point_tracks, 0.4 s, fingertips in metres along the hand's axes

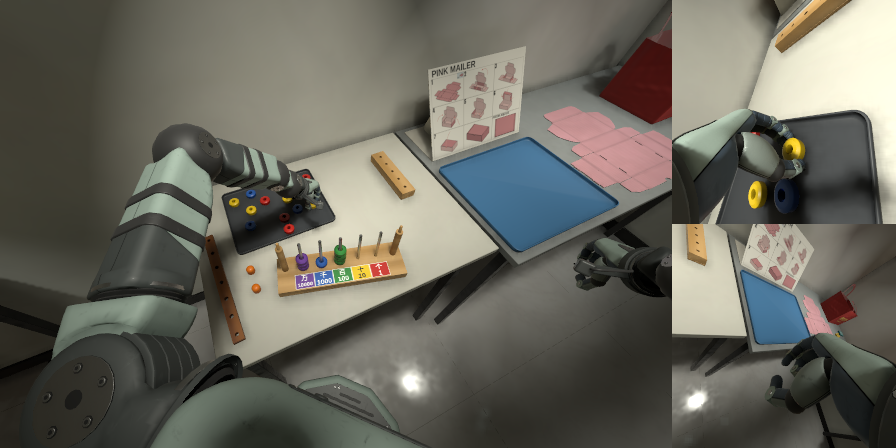R 439 89 495, 0 58 82, 48 -72 51, 9, tips 15 24 91, 15 55 91, 5 37 62, -9 34 55. L -75 -69 875, 0 58 82, -34 77 -54, 28, tips 12 -18 105, 20 -58 105, 5 -58 105, -8 -34 55. Base. Head 21 54. Camera 692, 0 -58 -81
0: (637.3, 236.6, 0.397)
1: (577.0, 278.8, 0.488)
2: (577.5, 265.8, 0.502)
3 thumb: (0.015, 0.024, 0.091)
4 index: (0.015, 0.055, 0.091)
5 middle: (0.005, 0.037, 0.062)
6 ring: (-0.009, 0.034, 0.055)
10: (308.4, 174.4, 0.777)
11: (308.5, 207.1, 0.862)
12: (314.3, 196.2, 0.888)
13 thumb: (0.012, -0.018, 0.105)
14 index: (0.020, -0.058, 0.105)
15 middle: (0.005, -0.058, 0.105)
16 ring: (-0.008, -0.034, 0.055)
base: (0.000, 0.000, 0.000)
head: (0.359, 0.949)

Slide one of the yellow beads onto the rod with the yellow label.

0: (637.3, 236.5, 0.397)
1: (577.0, 278.7, 0.488)
2: (577.5, 265.7, 0.502)
3 thumb: (0.014, 0.024, 0.091)
5 middle: (0.005, 0.037, 0.061)
10: (311.1, 169.5, 0.741)
11: (311.9, 202.0, 0.831)
12: (315.8, 194.6, 0.848)
13 thumb: (0.013, -0.026, 0.104)
14 index: (0.020, -0.055, 0.104)
15 middle: (0.005, -0.056, 0.104)
16 ring: (-0.008, -0.034, 0.052)
head: (0.357, 0.948)
